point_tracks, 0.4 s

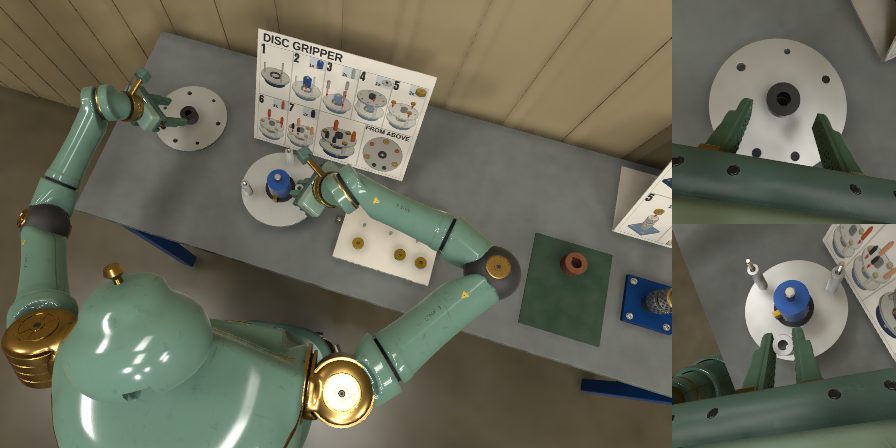R -82 -78 1022, -51 -6 86, 53 -81 25, 19. L -424 -293 1197, 45 -13 88, 61 77 -20, 65. Base. Camera 2007, 1 -28 -96
0: (324.5, 188.1, 0.919)
1: (293.5, 195.1, 1.017)
2: (303.0, 181.4, 1.027)
10: (134.3, 106.6, 1.091)
11: (181.6, 122.6, 1.188)
12: (163.9, 99.2, 1.205)
base: (0.000, 0.000, 0.000)

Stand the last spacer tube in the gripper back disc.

0: (324.9, 190.5, 0.929)
1: (295.2, 195.4, 1.028)
2: (302.4, 185.1, 1.036)
